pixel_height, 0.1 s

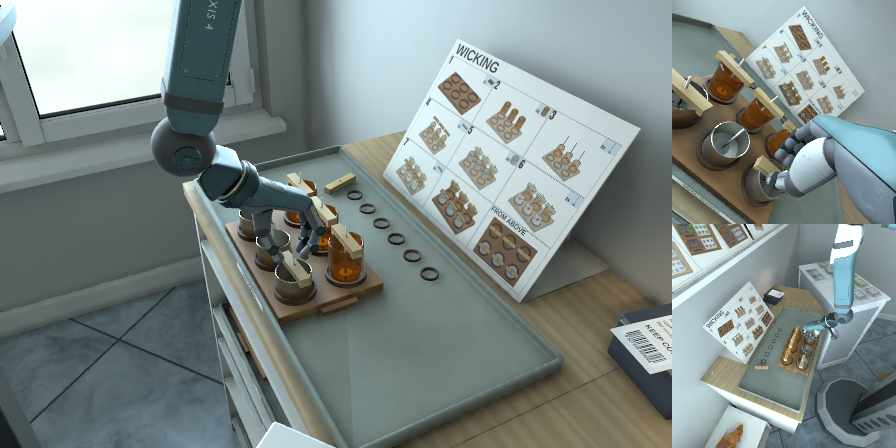R -69 536 678, 9 99 -6, 90 -6 42, 21, tips 15 29 125, 21 65 125, 4 65 125. Camera 627, 0 58 81, 100 0 0

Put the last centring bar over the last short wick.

R290237110501500500512t500491499i500509500m500509500
